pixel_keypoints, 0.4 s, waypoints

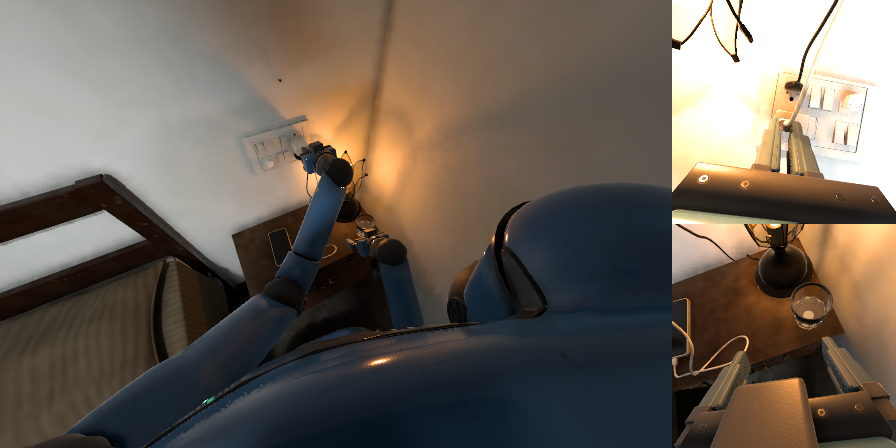R 95 54 787, -20 -9 98, 95 -26 17, 94. L -89 -235 721, -42 -50 76, -89 38 -25, 14. Base. Camera 1426, 0 -55 -84

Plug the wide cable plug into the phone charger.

R539531501 L484403505468389507473387502 B500500500
